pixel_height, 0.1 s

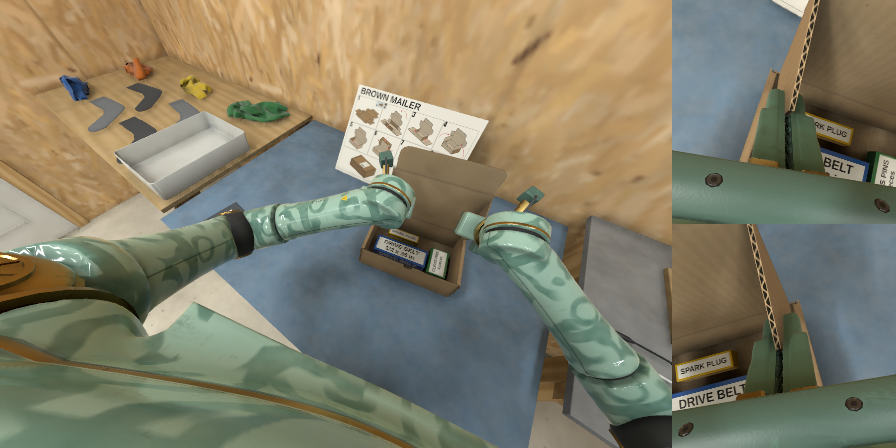R 326 427 300, 33 72 61, 87 1 -49, 2. L 126 427 384, 21 72 66, 95 -1 -30, 2. Base. Camera 598, 0 80 59, 100 0 0

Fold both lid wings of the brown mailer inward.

R472235161515500494498 L382207163515500493498
